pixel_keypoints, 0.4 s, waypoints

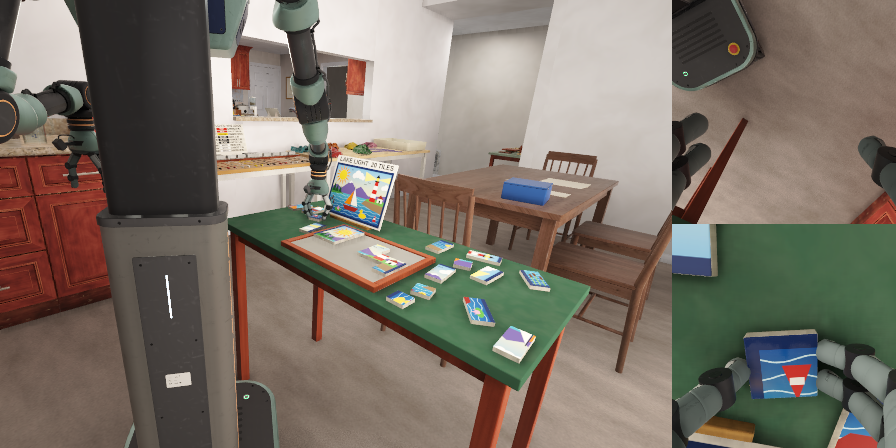R -75 -34 1368, -5 95 32, -87 -20 45, 44, tips 0 -32 146, 12 29 147, -12 29 147. L -676 -108 965, -5 95 32, -97 -12 22, 103, tips 0 61 145, 12 -59 147, -12 -59 147. Base. Camera 422, 5 -95 -32

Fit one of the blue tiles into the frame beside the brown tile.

R481435492485482494474478489t500510498i500493498m500493498 L249374500238437501276444499t500500500i500500500m500500500 B500500500
